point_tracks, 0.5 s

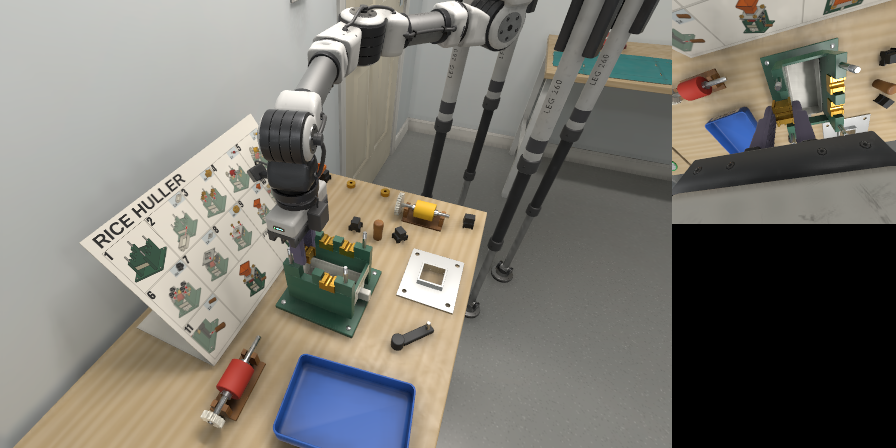R -55 47 605, 3 72 70, 42 -64 64, 24. Base. Camera 614, -2 -72 -69
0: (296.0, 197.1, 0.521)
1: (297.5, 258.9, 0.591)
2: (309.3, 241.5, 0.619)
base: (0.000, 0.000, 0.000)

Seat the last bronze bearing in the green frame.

0: (297.2, 207.1, 0.535)
1: (301.6, 261.5, 0.612)
2: (307.0, 253.6, 0.625)
